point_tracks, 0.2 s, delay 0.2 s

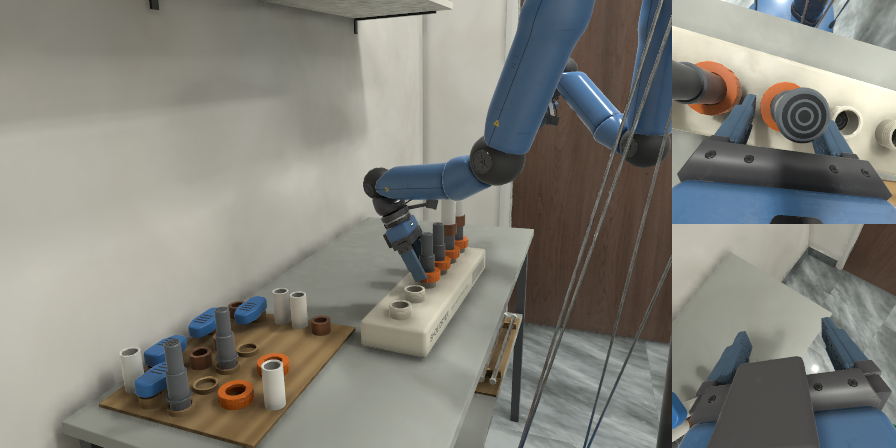R 542 -281 1577, -20 51 83, 94 -13 30, 94. L 203 105 1242, 46 88 6, -38 26 -89, 70. Base. Camera 542, -5 -96 -27
0: (540.3, 98.6, 1.477)
1: (502.8, 128.9, 1.559)
2: (535.2, 126.0, 1.594)
10: (398.9, 222.6, 1.234)
11: (417.7, 275.1, 1.202)
12: (426.8, 262.1, 1.282)
base: (0.000, 0.000, 0.000)

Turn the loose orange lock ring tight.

0: (540.3, 98.5, 1.476)
1: (502.8, 128.9, 1.559)
2: (535.3, 126.0, 1.594)
10: (403.6, 229.7, 1.180)
11: (436.2, 275.4, 1.197)
12: (411.0, 264.6, 1.272)
